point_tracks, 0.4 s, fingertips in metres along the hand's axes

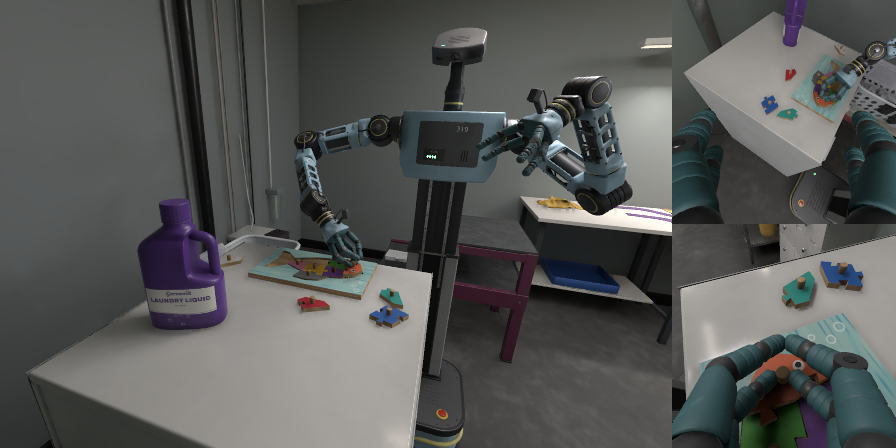R 55 104 940, 57 77 -28, -65 22 -72, 0, tips 19 -6 131, 19 8 131, -19 11 131, -19 -13 131. L 381 -152 718, -77 63 9, -23 -42 88, 112, tips 19 66 131, 19 -66 131, -19 -66 131, -19 66 131. Base. Camera 464, 2 -95 -33
0: (330.5, 226.7, 0.973)
1: (355.5, 256.9, 0.947)
2: (351.4, 258.9, 0.932)
3 thumb: (0.019, -0.006, 0.131)
4 index: (0.019, 0.008, 0.131)
5 middle: (-0.019, 0.011, 0.131)
6 ring: (-0.019, -0.013, 0.131)
10: (546.6, 121.7, 0.707)
11: (483.8, 150.1, 0.776)
12: (524.4, 163.5, 0.660)
13 thumb: (0.019, 0.066, 0.131)
14 index: (0.019, -0.066, 0.131)
15 middle: (-0.019, -0.066, 0.131)
16 ring: (-0.019, 0.066, 0.131)
base: (0.000, 0.000, 0.000)

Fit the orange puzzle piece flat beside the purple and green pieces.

0: (331.1, 225.8, 0.972)
1: (356.2, 256.0, 0.946)
2: (352.1, 258.0, 0.931)
3 thumb: (0.019, -0.004, 0.130)
4 index: (0.019, 0.004, 0.129)
5 middle: (-0.019, 0.006, 0.129)
6 ring: (-0.019, -0.008, 0.129)
10: (547.0, 121.7, 0.708)
11: (484.2, 150.0, 0.777)
12: (524.8, 163.4, 0.661)
